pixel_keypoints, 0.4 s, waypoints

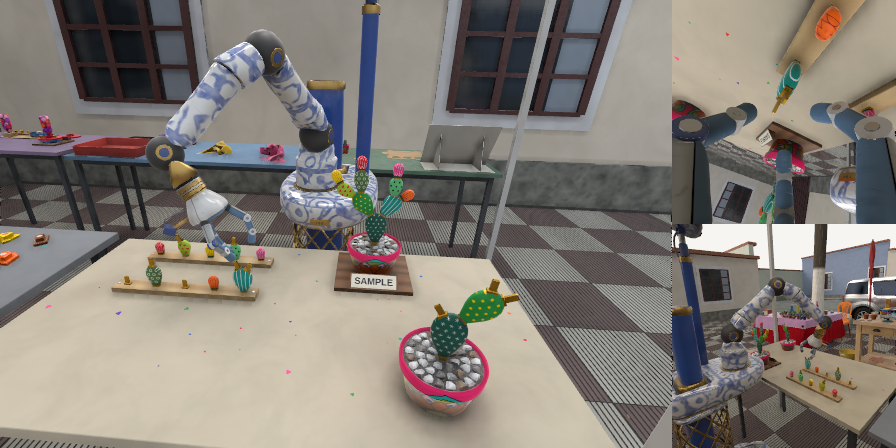R -234 56 777, 50 81 31, 8 -40 91, 60, tips 0 -38 146, 32 19 146, -33 19 146. Base. Camera 506, 2 -91 -41

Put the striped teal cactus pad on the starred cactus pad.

R372478499398554494411528503t500499500i499500500m501500500 B500500500
